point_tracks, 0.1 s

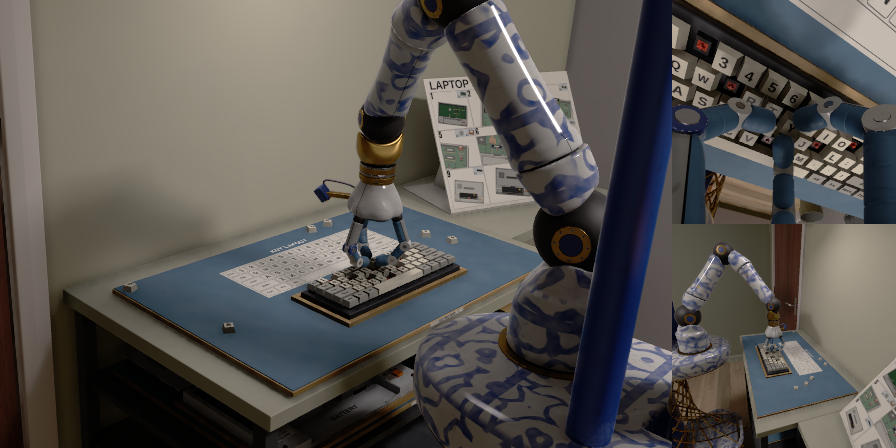R 58 67 1468, -6 93 36, 68 -23 70, 16, tips 0 -16 132, 15 8 132, -14 8 133. Base. Camera 635, 6 -93 -36
0: (374.6, 195.7, 1.424)
1: (362.3, 265.3, 1.455)
2: (376.3, 259.7, 1.481)
3: (0.000, -0.016, 0.132)
4: (0.015, 0.008, 0.132)
5: (-0.014, 0.008, 0.133)
base: (0.000, 0.000, 0.000)

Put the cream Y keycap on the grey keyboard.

0: (375.3, 197.9, 1.427)
1: (363.4, 267.3, 1.458)
2: (376.3, 262.1, 1.482)
4: (0.013, 0.007, 0.131)
5: (-0.012, 0.007, 0.132)
